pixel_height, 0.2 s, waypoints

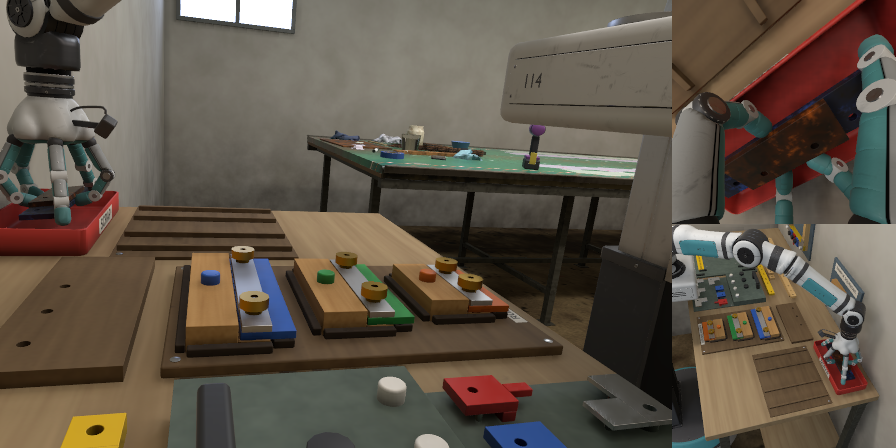R -386 168 694, 0 100 0, -97 0 -25, 46, tips 0 -31 133, 100 -33 139, 18 25 133, -18 25 134, -99 -33 140. Base. Camera 195, 2 23 97, 100 -8 0

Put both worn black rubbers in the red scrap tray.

R056212014500500500485t500507496i494503504m501493497r499493497l500501500 B500500500
